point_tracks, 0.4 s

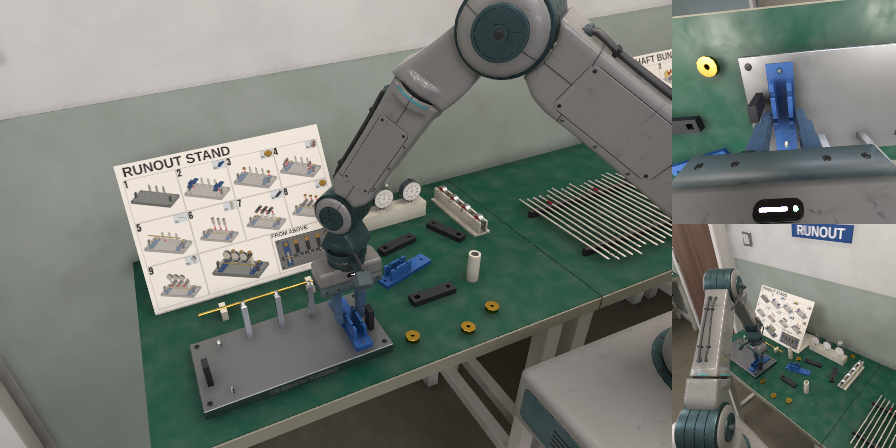R 24 159 883, 6 83 55, -92 26 -29, 30. Base. Camera 668, -6 -83 -55
0: (345.1, 258.8, 0.817)
1: (360.8, 307.6, 0.890)
2: (335.4, 316.2, 0.876)
base: (0.000, 0.000, 0.000)

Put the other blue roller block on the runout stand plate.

0: (346.2, 247.1, 0.807)
1: (362.1, 297.6, 0.880)
2: (336.2, 305.8, 0.866)
